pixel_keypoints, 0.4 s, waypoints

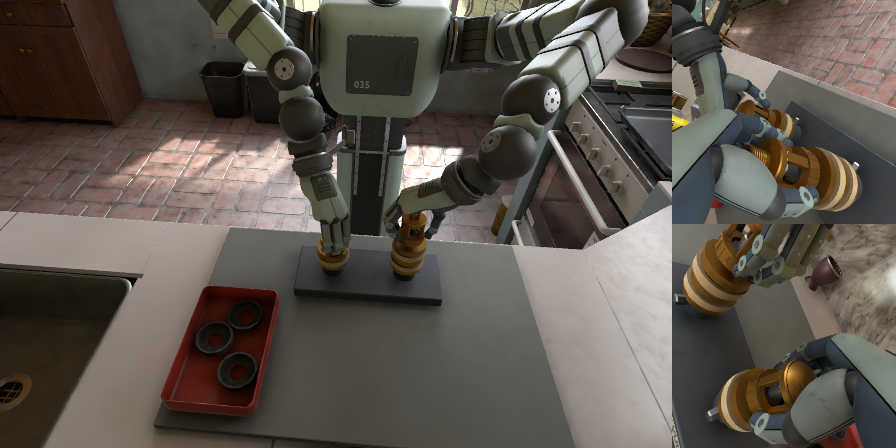R -6 21 702, -2 73 69, 40 64 -66, 39, tips 12 15 104, 18 67 105, 3 65 105, -11 60 102. L 128 11 677, -1 73 69, 97 18 -18, 39, tips 13 -16 104, 18 -68 105, 3 -68 106, -10 -62 102. Base. Camera 610, 1 -73 -69

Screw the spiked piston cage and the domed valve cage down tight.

R497434498478513478515522519t500496500i500502500m500503500r500508500 L587418501589494529561519471t500501500i500500500m500498500r500497500 B500500500
